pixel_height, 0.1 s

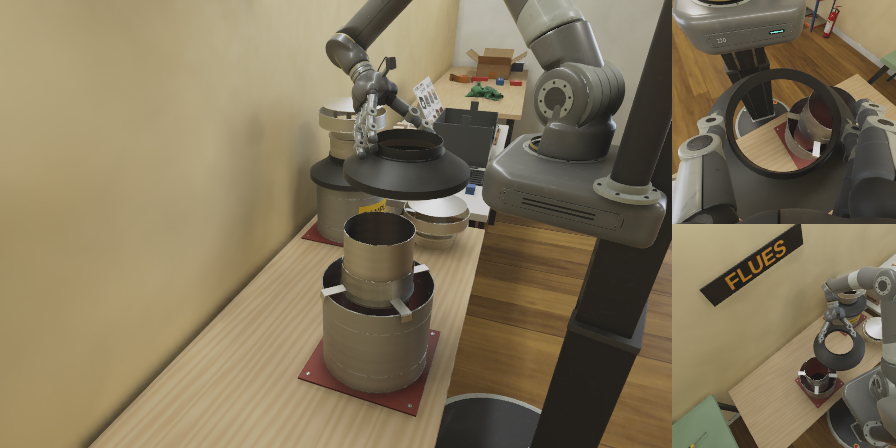R 147 309 1001, 44 62 -65, -83 0 -56, 149, tips 0 -88 177, 30 100 174, 0 85 179, -30 100 174. Camera 809, 0 47 88, 100 0 0

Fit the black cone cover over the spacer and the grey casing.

R394139509499515499485t500542507i500500500m500431501r500495503
